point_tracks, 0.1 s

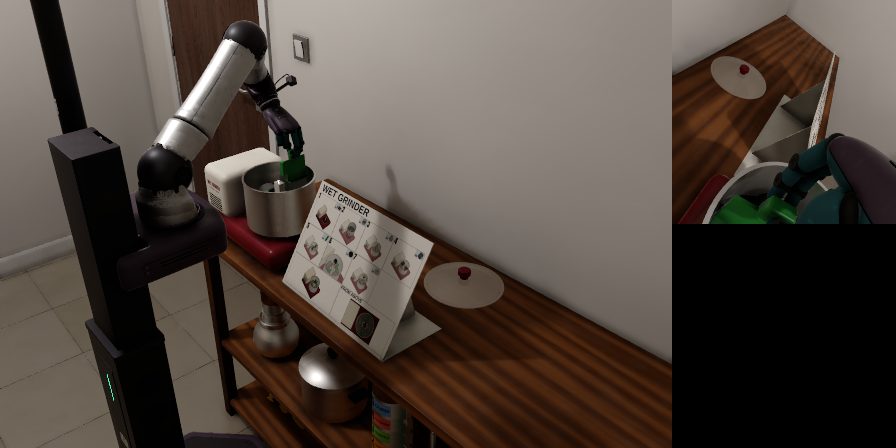R -122 -204 1908, 10 86 50, 63 33 -71, 8, tips 14 35 124, 24 58 125, 6 59 125, -10 42 56, -22 42 51. Base. Camera 1054, -3 -87 -50
0: (285.9, 111.1, 1.849)
1: (288.9, 149.8, 1.918)
2: (294.7, 152.4, 1.898)
3: (0.014, 0.035, 0.124)
4: (0.024, 0.058, 0.125)
5: (0.006, 0.059, 0.125)
6: (-0.010, 0.042, 0.056)
7: (-0.022, 0.042, 0.051)
base: (0.000, 0.000, 0.000)

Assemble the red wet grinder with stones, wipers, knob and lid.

0: (289.6, 116.2, 1.845)
1: (291.3, 153.9, 1.918)
2: (295.3, 156.3, 1.904)
3: (0.016, 0.056, 0.116)
4: (0.021, 0.048, 0.121)
5: (0.006, 0.049, 0.120)
7: (-0.021, 0.041, 0.052)
